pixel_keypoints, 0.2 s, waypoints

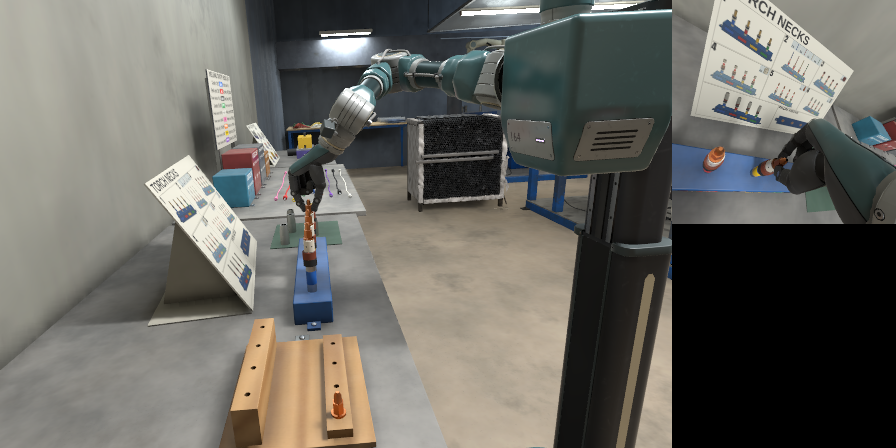R -60 -40 902, 6 96 28, -95 -3 32, 0, tips 14 36 124, 16 58 125, 7 44 71, -10 40 63, -21 39 57. Base. Camera 1180, -5 -96 -29

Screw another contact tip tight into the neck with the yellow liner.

R468390499474473495469472503t504517494i503484494m500500498r500500498l501501498 B500500500
